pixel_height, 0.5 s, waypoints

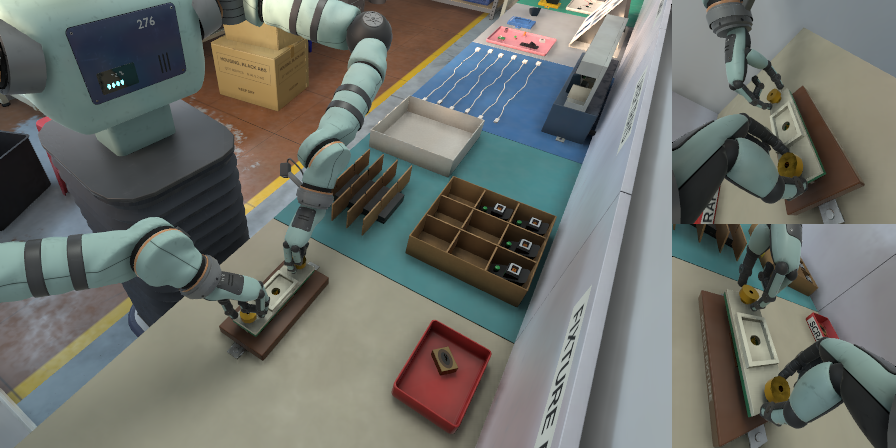R -128 591 373, 0 100 0, 100 0 7, 19, tips 12 17 104, 12 62 106, 5 37 58. L -51 590 491, 0 100 1, 34 -1 94, 18, tips 12 -19 104, 12 -63 105, 6 -37 55. Base. Camera 657, 2 71 71, 100 -3 0

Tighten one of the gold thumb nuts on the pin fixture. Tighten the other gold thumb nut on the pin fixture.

R248312068500388499493t501504500i500495500m500500504 L298259067499392500495t500497500i500506500m499500508 B501500500
